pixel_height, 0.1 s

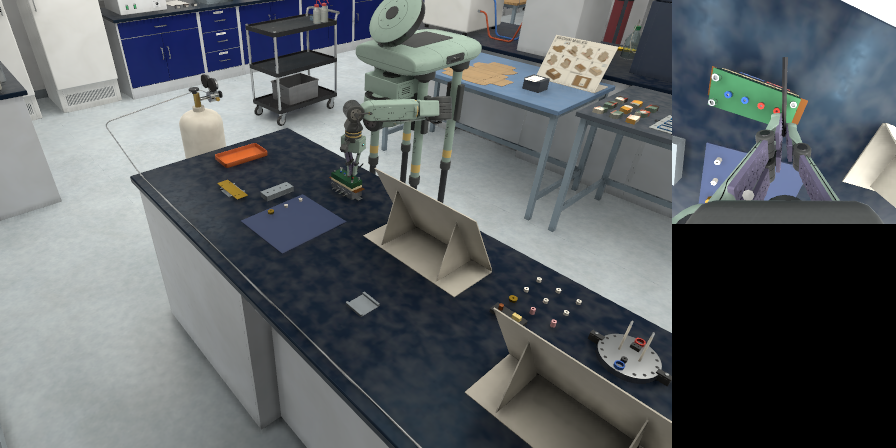R 65 903 1705, 1 100 0, 86 -1 -51, 4. Base. Camera 1027, 0 56 83, 100 0 0

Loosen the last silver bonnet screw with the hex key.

R351170124500443501496 B500500500
